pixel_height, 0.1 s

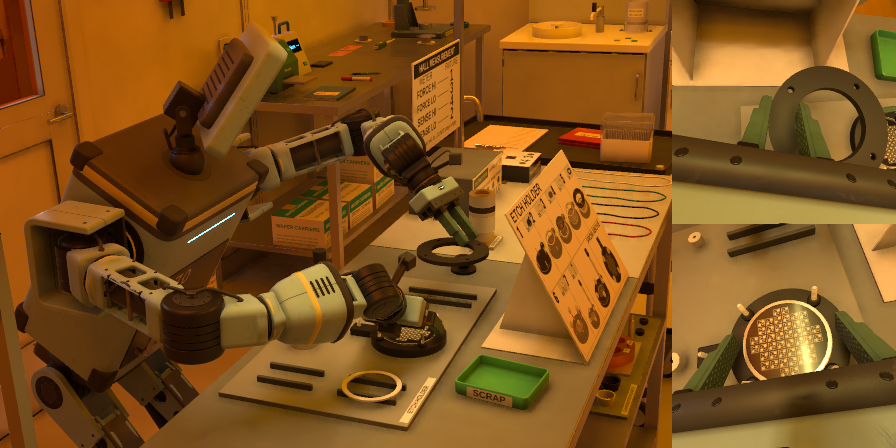R 96 787 1615, 31 64 70, 92 0 -40, 106. L 227 693 1804, 55 70 -45, -62 -1 -78, 27. Base. Camera 832, -2 34 94, 100 5 0

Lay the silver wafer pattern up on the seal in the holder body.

R407323045500500500504 L466236139500500500494 B500500500
